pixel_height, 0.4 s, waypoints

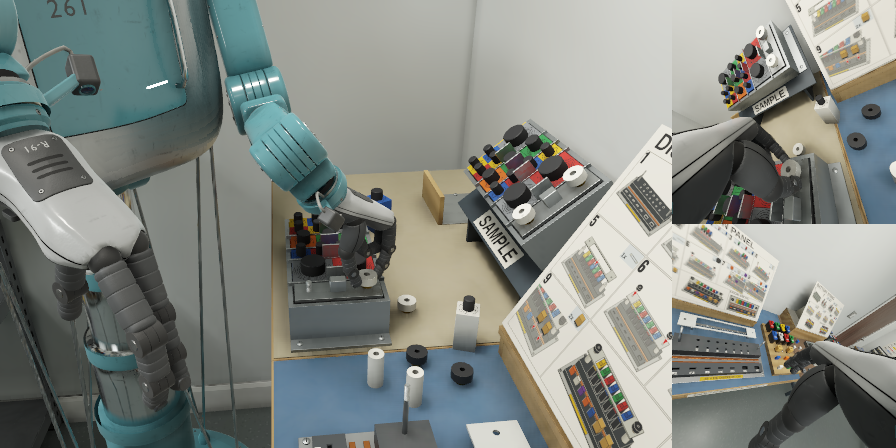R -147 240 302, 0 100 0, 77 0 -64, 96, tips 15 -12 123, 21 106 124, 4 106 125. L 38 426 670, 0 100 0, -81 0 -58, 11, tips 15 -29 124, 15 -65 125, 6 -44 73. Base. Camera 512, 0 46 89, 100 1 0

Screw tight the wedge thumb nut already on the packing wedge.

R114337272 L367272087500544500489t501483495i503518495m500500496 B500500500
